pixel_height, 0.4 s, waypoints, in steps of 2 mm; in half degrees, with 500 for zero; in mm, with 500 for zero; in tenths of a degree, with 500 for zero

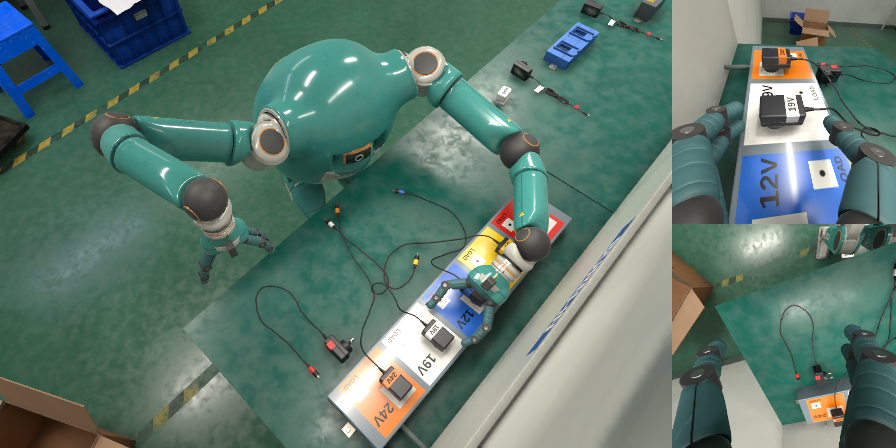R -233 840 402, 0 100 0, 86 0 51, 126, tips 0 -75 146, 12 74 147, -12 74 147. L 218 943 301, -69 48 -54, -62 -3 78, 89, tips 0 54 146, 12 -52 147, -12 -53 147. Base. Camera 1841, -3 86 50, 100 3 0

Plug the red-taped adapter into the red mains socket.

R236260501i500500500m500500500 L453295465534497458537t500521500i500479500m500479500 B500500500
